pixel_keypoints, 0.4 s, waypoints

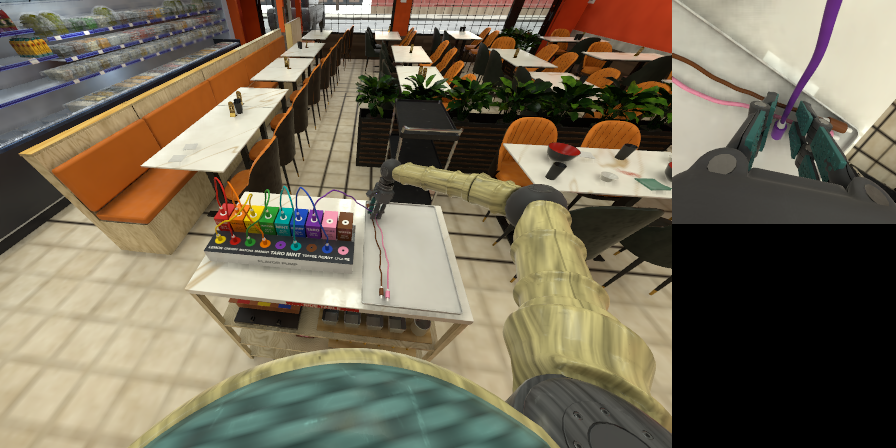R 180 -51 1091, -17 71 68, -19 -71 68, 27. Base. Head -11 46. Camera 1682, 0 -70 -72

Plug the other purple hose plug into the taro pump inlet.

R545451501538484509537480492 B500500500
